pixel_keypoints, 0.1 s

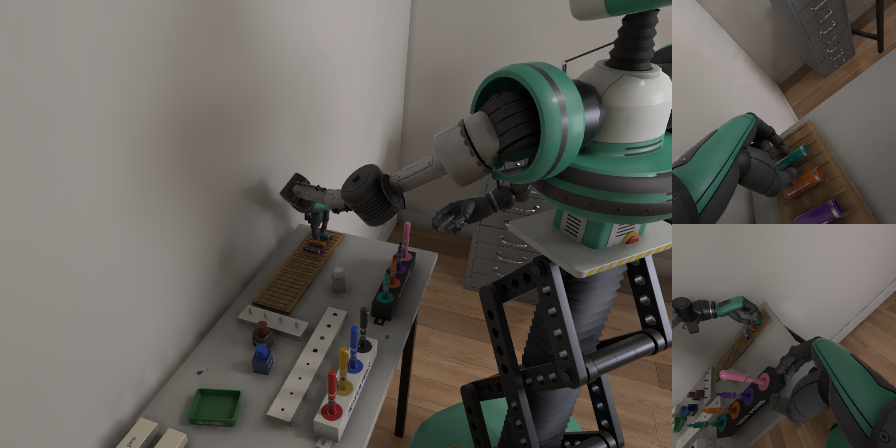R 279 5 1362, -71 59 -38, -52 -7 85, 27, tips 15 26 124, 24 68 125, 6 67 125, -10 40 66, -22 39 60. L -45 28 1478, 1 84 54, -39 50 -77, 10, tips 14 -29 124, 15 -64 125, 6 -44 74, -9 -40 66, -21 -39 59. Base. Camera 840, 0 -84 -54

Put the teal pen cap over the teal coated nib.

R633462500612502498598500503t500499500i500500500r500500500l500500500 L482459501480519498486508503t501500500i499499500m500500500l500500500 B500500500
